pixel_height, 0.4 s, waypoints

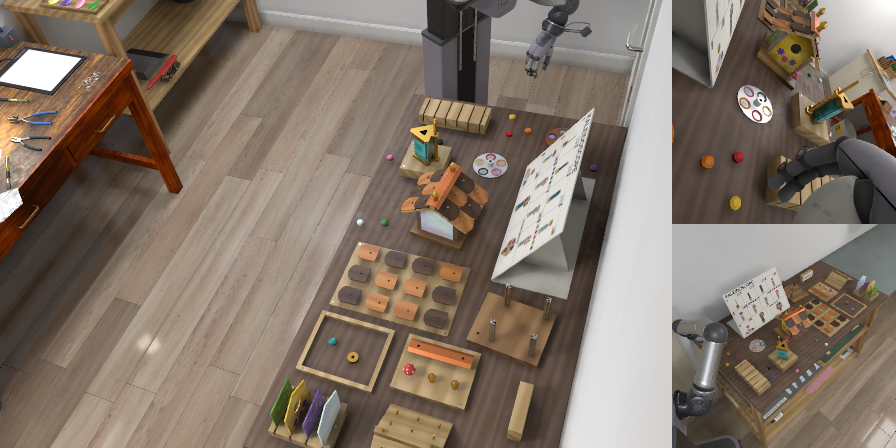R 421 1356 1630, 2 100 4, -81 4 -58, 28, tips 12 19 105, 20 60 105, 6 59 105, -8 34 56. Base. Camera 1527, -10 77 63, 99 13 0

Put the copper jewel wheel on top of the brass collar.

R538069171500500500500t500500500i500500500m500500500r500500500 B543539500
